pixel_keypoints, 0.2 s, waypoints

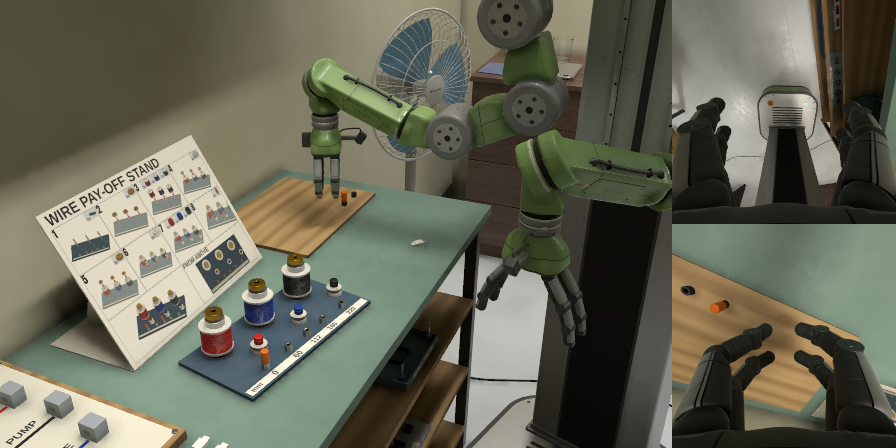R -19 -81 1617, 3 90 43, -3 43 -90, 24, tips 19 -20 147, 18 20 147, -18 20 146, -18 -20 146. L 300 140 1093, 3 89 45, -74 -28 61, 126, tips 18 74 147, 18 -74 147, -18 -74 147, -18 74 147. Base. Camera 748, -3 -89 -45

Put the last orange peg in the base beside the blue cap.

R495363530496429531495441529i500500500m500500500r500500500 L699532500 B500500500
